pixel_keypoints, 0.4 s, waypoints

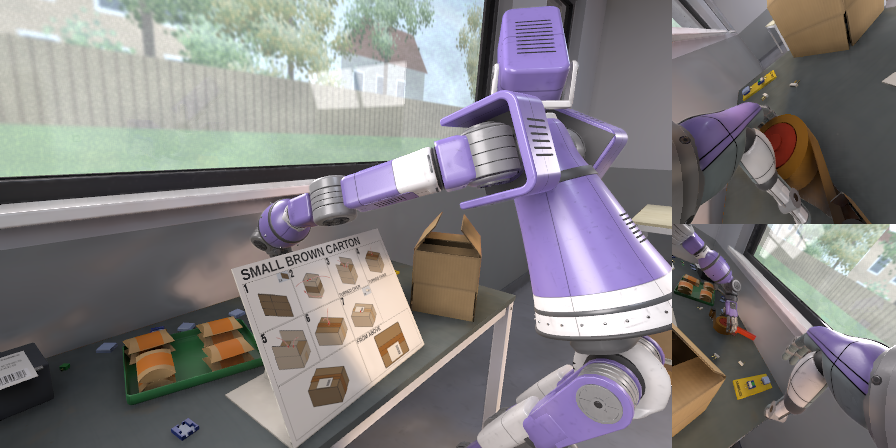R 371 -145 1298, -27 94 23, -96 -28 2, 75, tips 15 2 124, 21 91 125, 4 92 126, -12 91 122. L -101 203 1118, 1 97 25, -71 18 -68, 96, tips 15 28 114, 21 -121 114, 4 -123 114, -13 -125 109. Base. Camera 477, 2 -98 -22

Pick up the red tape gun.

R617386500617441500593432500t500500500i500501501m500500500r500500500 L464543502451608501480591502t500499501i500502503m500505504r500505505 B500500500
